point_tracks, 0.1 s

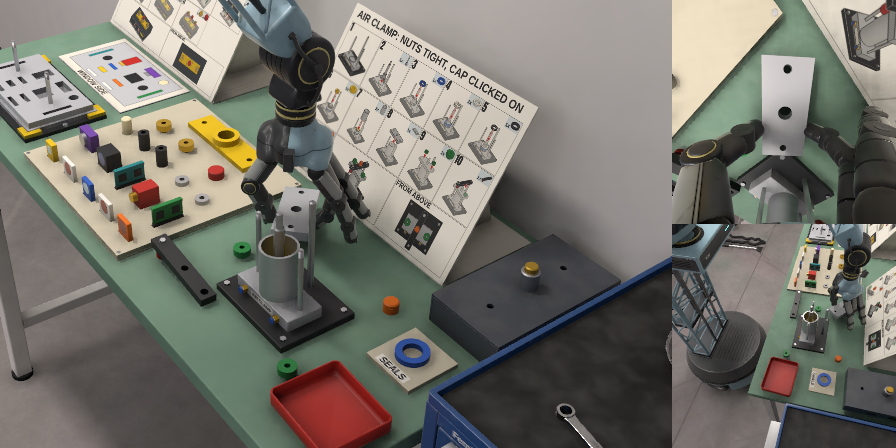R -66 -16 1587, -4 80 59, 99 11 -8, 51, tips 0 -38 175, 30 106 172, 0 36 177, -30 94 176. Base. Camera 981, 4 -80 -60
0: (294.0, 148.2, 1.515)
1: (270.6, 210.6, 1.590)
2: (315.0, 215.6, 1.584)
3: (0.000, -0.038, 0.175)
4: (0.030, 0.106, 0.172)
5: (0.000, 0.036, 0.177)
6: (-0.030, 0.094, 0.176)
base: (0.000, 0.000, 0.000)

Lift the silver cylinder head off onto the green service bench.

0: (294.1, 149.6, 1.516)
1: (275.2, 212.4, 1.589)
2: (310.4, 216.4, 1.585)
3: (0.000, -0.002, 0.162)
4: (0.030, 0.108, 0.170)
5: (0.000, -0.017, 0.152)
